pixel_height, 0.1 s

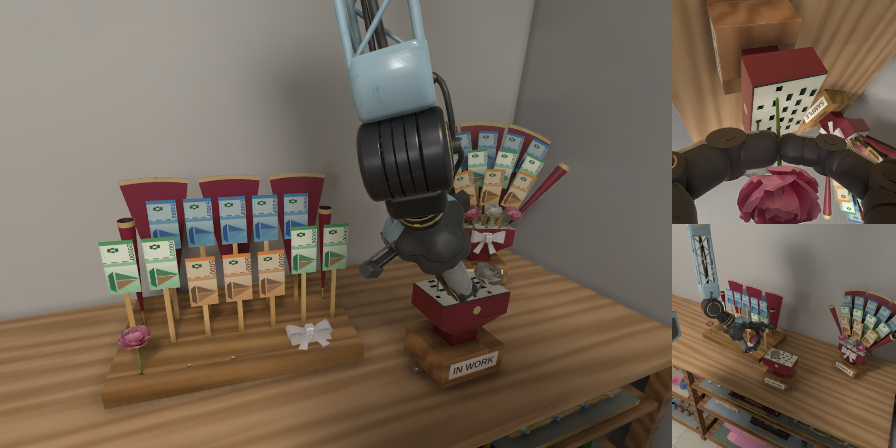R 169 257 522, 36 73 58, -47 -39 79, 0, tips 0 -15 157, 30 94 177, 0 5 159, -30 95 176. Base. Camera 490, 1 33 94, 100 -3 0

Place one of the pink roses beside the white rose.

R451269232503515503500t500509495i500500500m500485491r500500500 B500500500
